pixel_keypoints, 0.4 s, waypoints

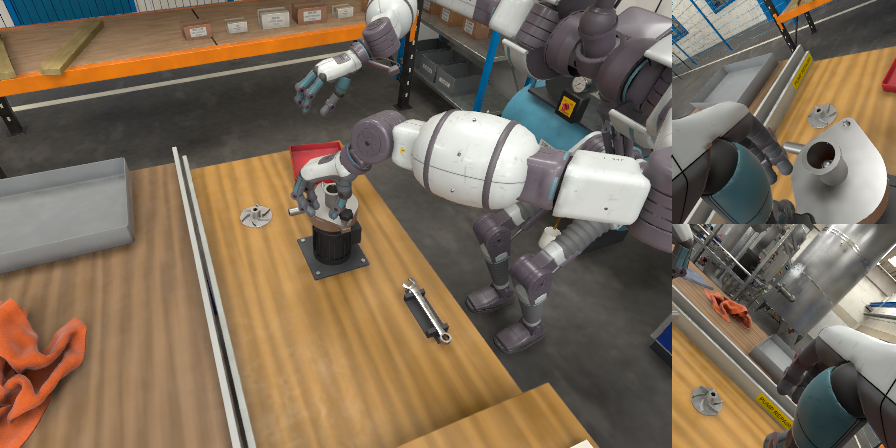R -56 -319 1176, -46 71 54, -74 3 -67, 46, tips 21 25 153, 30 91 154, 5 91 155. L -24 -35 952, -1 73 68, 93 26 -26, 28, tips 15 -37 152, 30 -85 155, 5 -85 154. Base. Camera 1528, 2 -73 -68

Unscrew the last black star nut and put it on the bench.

R499266501489328503468322498t500500500i500500500m500499500 L500419479512492479487481482t504510502i500501499m500500500 B500500500
